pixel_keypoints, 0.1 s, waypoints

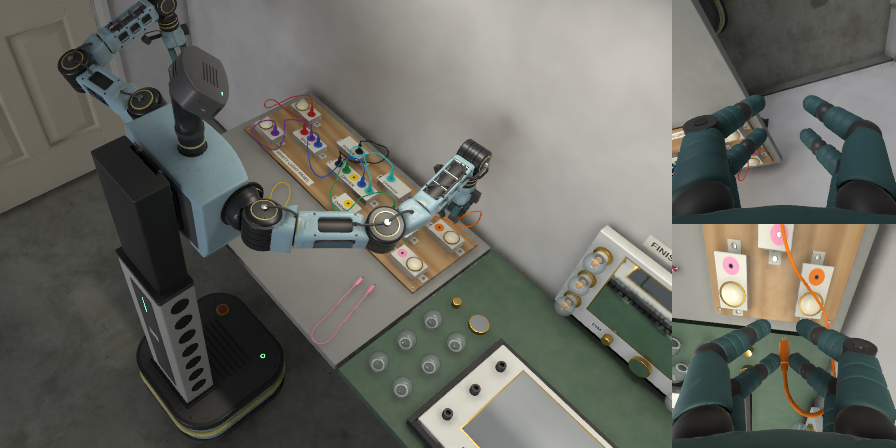R 317 -29 1707, -9 62 78, 67 -54 50, 22, tips 19 -19 131, 19 19 131, -19 11 129, -19 -11 129. L -485 -511 1969, 6 57 82, -38 -75 54, 33, tips 19 25 131, 19 -25 131, -19 -25 131, -19 24 131. Base. Camera 1500, 7 -61 -79

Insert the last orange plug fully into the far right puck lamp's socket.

R615426536608478531614468529t500500500i500500500m500484493r500516492 L334210500344249500348264500i500500500r500500500 B500500500
